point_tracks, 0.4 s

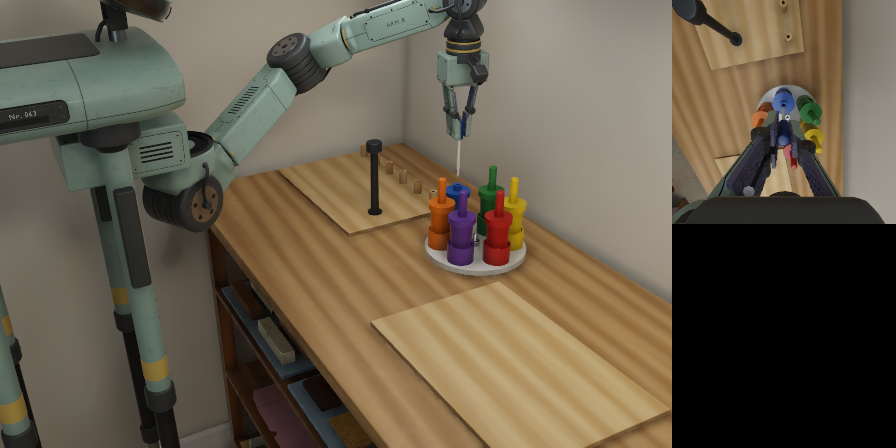R 240 -186 1466, 4 89 46, 96 -15 22, 13. Base. Camera 747, -3 -89 -45
0: (461.6, 65.7, 1.411)
1: (451.1, 127.8, 1.462)
2: (466.8, 125.7, 1.469)
base: (0.000, 0.000, 0.000)

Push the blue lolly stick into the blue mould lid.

0: (461.3, 69.0, 1.413)
1: (451.9, 130.8, 1.464)
2: (465.9, 128.9, 1.471)
